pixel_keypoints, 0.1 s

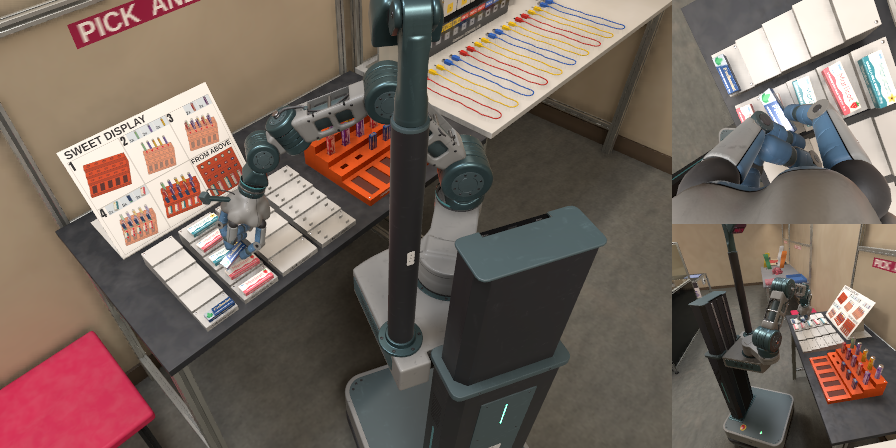R -236 53 1281, -31 78 54, 39 -41 82, 0, tips 0 23 127, 13 0 158, 0 -18 94, -24 0 161. Base. Camera 1875, -6 -70 -71

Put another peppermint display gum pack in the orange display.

R423454512411517516416507519t500505494i492500496m500495500r508500497 B500500500
